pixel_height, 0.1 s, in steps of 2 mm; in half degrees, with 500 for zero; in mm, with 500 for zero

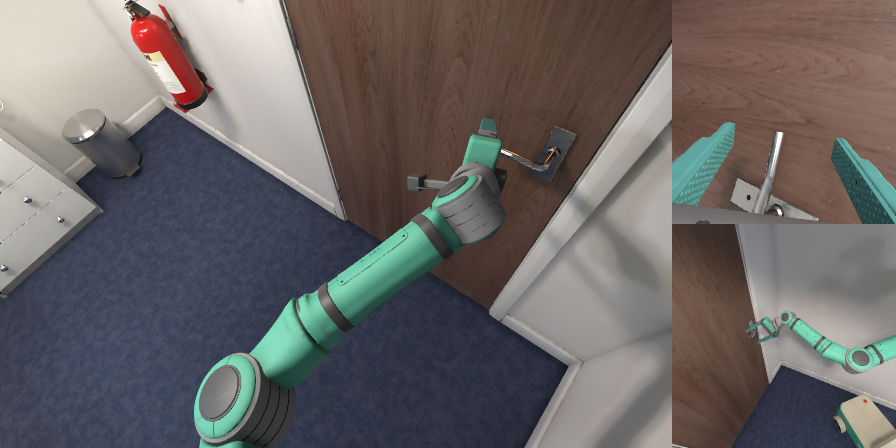R 180 595 467, 28 56 78, 24 -83 50, 99. Camera 1655, -15 86 48, 99 17 0

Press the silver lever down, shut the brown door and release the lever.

R473151536500500501526
